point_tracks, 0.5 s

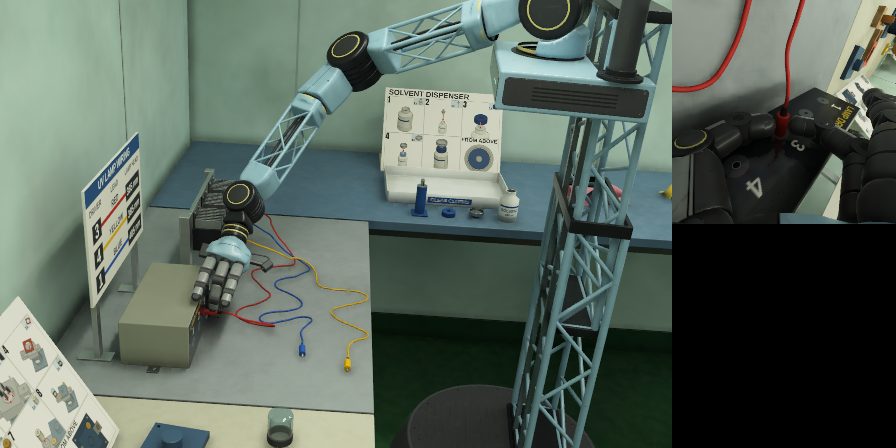R -270 191 1631, -19 87 -46, 13 -44 -89, 13, tips 0 -21 158, 30 96 176, 0 14 160, -30 95 176. Camera 898, 6 -91 -41
0: (225.8, 261.6, 1.686)
1: (211.6, 313.1, 1.645)
2: (211.4, 308.1, 1.616)
3: (0.000, -0.021, 0.158)
4: (0.030, 0.096, 0.176)
5: (0.000, 0.014, 0.160)
6: (-0.030, 0.095, 0.176)

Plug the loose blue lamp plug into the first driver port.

0: (235.8, 259.1, 1.687)
1: (222.3, 311.6, 1.654)
2: (222.7, 304.6, 1.612)
3: (0.000, -0.026, 0.158)
4: (0.030, 0.124, 0.157)
5: (0.000, 0.024, 0.160)
6: (-0.030, 0.124, 0.158)
